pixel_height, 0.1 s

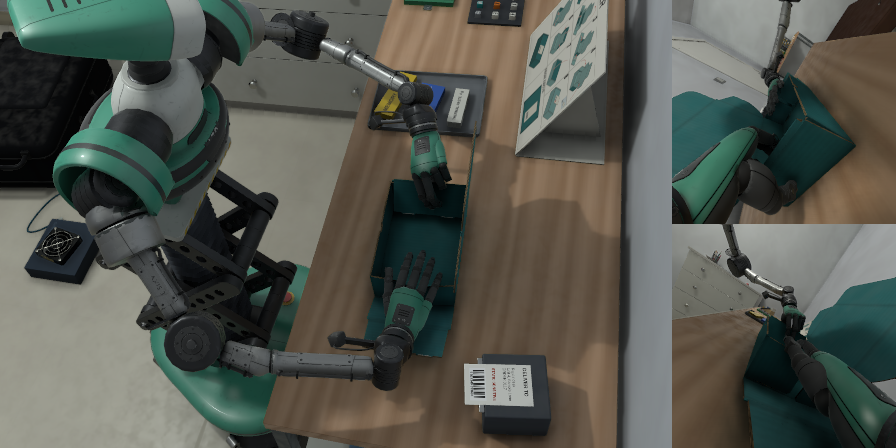R -8 1281 771, 8 85 52, 32 -51 80, 29, tips 56 104 74, 27 143 97, 4 153 102, -17 145 98, -39 121 87. L 75 1247 1011, 32 88 -35, 20 30 93, 25, tips 15 -29 123, 23 -69 125, 6 -68 124, -10 -44 56, -22 -42 51. Base. Camera 1290, -9 79 61, 99 11 0

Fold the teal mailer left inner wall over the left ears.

R403306002499500501502t503498502i500500500m500500500r499500499l500499502 L435197036505499503482t501488497i500507499m500507498r500502503l501501502 B500500500
